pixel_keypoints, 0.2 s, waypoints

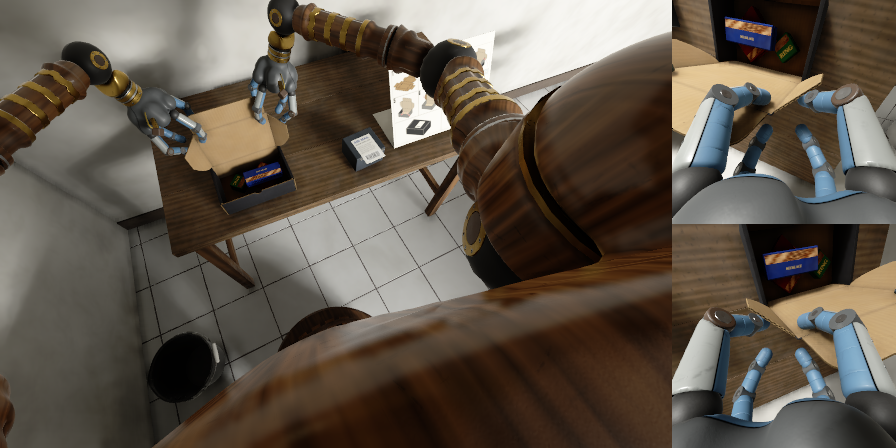R -209 -353 903, -30 53 79, -83 -56 6, 61, tips 0 -41 179, 40 -1 179, 0 40 179, -40 0 179. L -443 -262 860, 32 29 90, -18 95 -24, 59, tips 0 39 179, 40 2 179, 0 -40 178, -40 0 179. Base. Camera 1682, 0 -41 -91

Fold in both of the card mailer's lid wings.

R436286495441351492421326500t500501500i498503499m500500500r500500500 L326334501357391497363353504t500500500i498496500m500500500r500500500 B500500500
